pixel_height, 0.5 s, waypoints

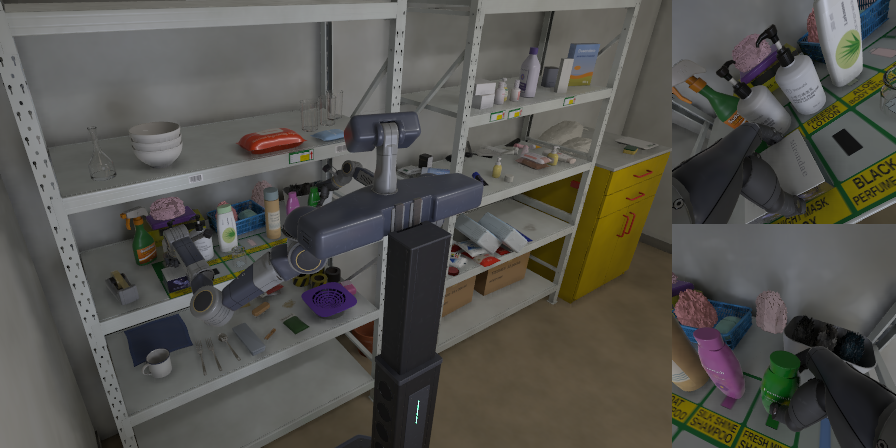R -89 850 1780, -40 87 -29, -55 2 84, 31, tips 15 24 124, 24 70 125, 6 70 125, -10 43 56, -22 42 51. L -526 902 1343, 5 100 5, 53 2 -85, 81, tips 14 1 125, 24 -96 126, 6 -94 126, -10 -41 61, -21 -40 56. Base. Camera 942, 0 47 88, 100 0 0

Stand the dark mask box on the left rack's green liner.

R314204091500500500522t500489500i500511500m500511500r500498504l500499503 L185271039500500500515t501511498i500490498m500488500r500501505l500501504 B500500500
